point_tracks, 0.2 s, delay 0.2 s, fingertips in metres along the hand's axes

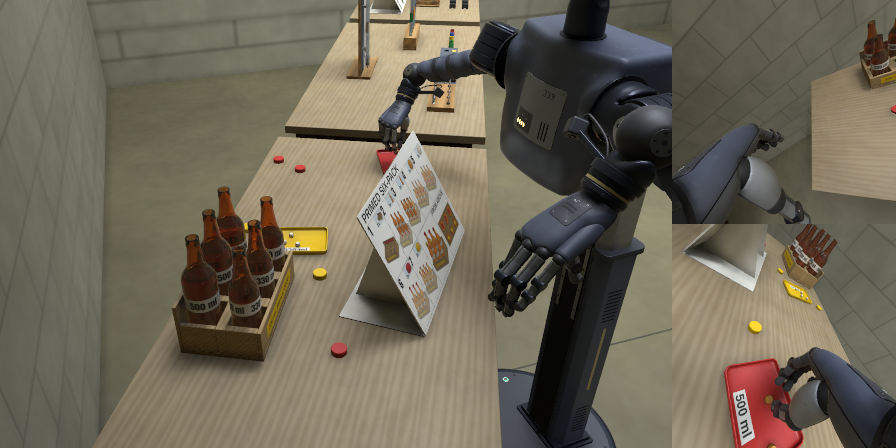R 185 -237 1912, 2 84 54, -65 42 -63, 19, tips 15 30 124, 24 64 125, 7 63 125, -10 40 66, -21 39 60. L 258 79 797, 2 84 54, 94 -20 27, 96, tips 15 12 123, 21 -106 124, 4 -106 125, -13 -107 122, -28 -104 102. Base. Camera 903, -2 -84 -54
0: (396.7, 109.0, 1.848)
1: (399.0, 143.7, 1.925)
2: (391.6, 147.9, 1.900)
3 thumb: (0.015, 0.030, 0.124)
4 index: (0.024, 0.064, 0.125)
5 middle: (0.007, 0.063, 0.125)
6 ring: (-0.010, 0.040, 0.066)
7 little: (-0.021, 0.039, 0.060)
10: (552.5, 204.2, 0.732)
11: (574.4, 274.5, 0.813)
12: (497.0, 295.0, 0.781)
13 thumb: (0.015, 0.012, 0.123)
14 index: (0.021, -0.106, 0.124)
15 middle: (0.004, -0.106, 0.125)
16 ring: (-0.013, -0.107, 0.122)
17 little: (-0.028, -0.104, 0.102)
base: (0.000, 0.000, 0.000)

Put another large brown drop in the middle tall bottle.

0: (395.7, 116.3, 1.863)
1: (398.1, 150.3, 1.939)
2: (390.7, 154.7, 1.915)
3 thumb: (0.014, 0.030, 0.124)
4 index: (0.024, 0.063, 0.125)
10: (552.6, 204.2, 0.732)
11: (574.5, 274.5, 0.813)
12: (497.2, 294.9, 0.781)
